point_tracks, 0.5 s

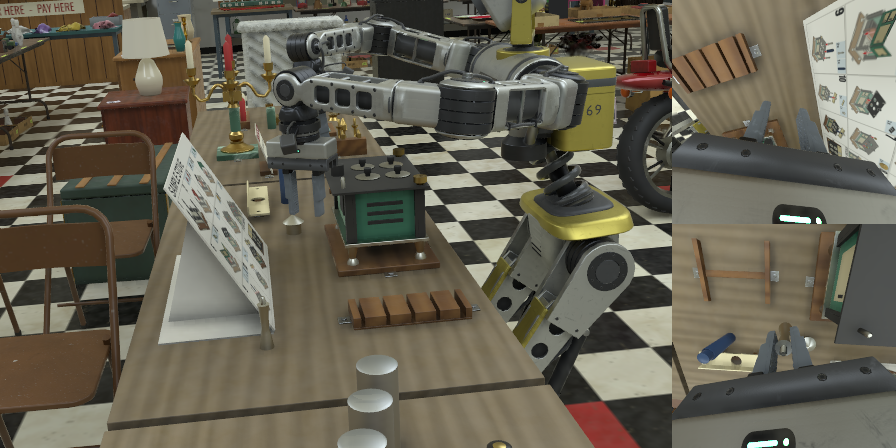R -29 -194 1850, 20 91 37, 37 28 -89, 18. L -51 -28 1406, 7 94 32, -91 -7 40, 37. Base. Camera 596, -6 -95 -32
0: (311.1, 85.8, 1.805)
1: (319.3, 135.6, 1.867)
2: (325.3, 138.8, 1.833)
10: (299.9, 138.5, 1.367)
11: (290.6, 205.6, 1.417)
12: (320.7, 207.8, 1.394)
base: (0.000, 0.000, 0.000)

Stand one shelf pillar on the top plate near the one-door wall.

0: (317.6, 60.1, 1.690)
1: (328.2, 114.8, 1.743)
2: (331.5, 116.3, 1.725)
10: (268.5, 186.8, 1.283)
11: (254.7, 259.3, 1.319)
12: (286.5, 262.6, 1.296)
